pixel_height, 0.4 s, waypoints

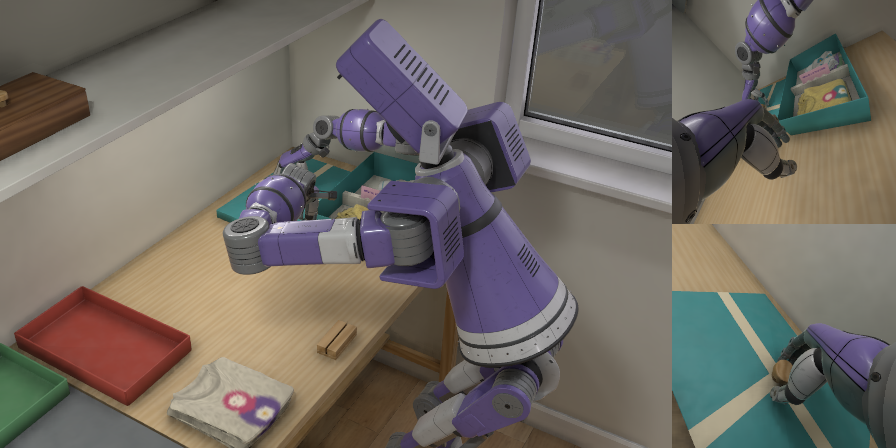R -131 1237 2057, -2 100 1, -99 -2 11, 37, tips 15 21 124, 23 72 125, 6 72 125, -10 40 66. L -67 1138 1720, 0 100 7, -8 7 -99, 30, tips 15 -24 124, 21 -69 125, 4 -70 126, -13 -70 122. Base. Camera 1281, 0 55 83, 100 0 0

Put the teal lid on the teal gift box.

R291186044500500500490t500508500i500499500m500496500r500500500 L310221143500500500499t500500500m500499500r500500500 B500500500
